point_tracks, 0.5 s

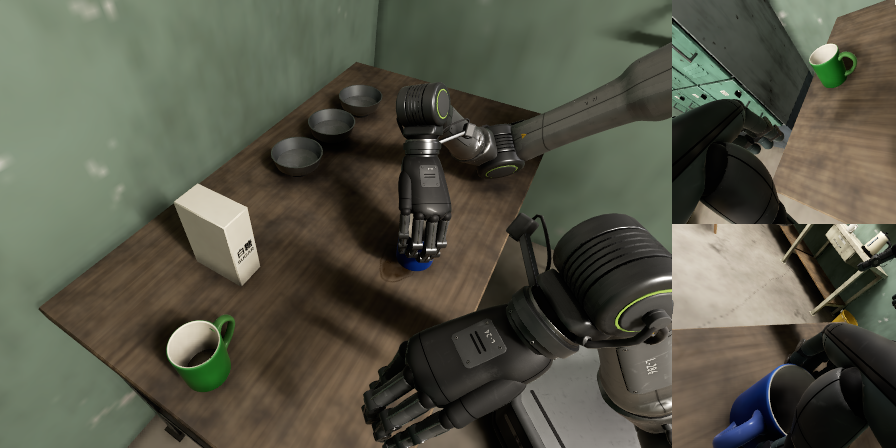R 166 24 784, -9 69 72, 13 73 -68, 75, tips 18 8 148, 25 101 149, 5 101 149, -15 94 145, -33 96 130. L 110 195 471, 0 68 73, 97 -17 16, 114, tips 18 13 147, 25 -124 148, 5 -124 149, -15 -125 145, -33 -123 122. Camera 657, 0 -68 -73
0: (436.3, 189.4, 0.697)
1: (413.5, 217.9, 0.816)
2: (426.6, 254.1, 0.752)
3: (0.018, 0.008, 0.148)
4: (0.025, 0.101, 0.149)
5: (0.005, 0.101, 0.149)
6: (-0.015, 0.094, 0.145)
7: (-0.033, 0.096, 0.130)
10: (450.1, 340.5, 0.384)
11: (480.7, 375.5, 0.482)
12: (373.8, 401.9, 0.461)
13: (0.018, 0.013, 0.147)
14: (0.025, -0.124, 0.148)
15: (0.005, -0.124, 0.149)
16: (-0.015, -0.125, 0.145)
17: (-0.033, -0.123, 0.122)

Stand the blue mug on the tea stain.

0: (429.8, 160.9, 0.632)
1: (416.0, 192.1, 0.760)
2: (419.6, 239.2, 0.679)
3: (0.018, -0.004, 0.148)
4: (0.025, 0.114, 0.149)
5: (0.004, 0.115, 0.149)
6: (-0.015, 0.115, 0.145)
7: (-0.032, 0.113, 0.128)
10: (450.8, 340.3, 0.383)
11: (481.0, 375.3, 0.482)
12: (374.1, 401.7, 0.460)
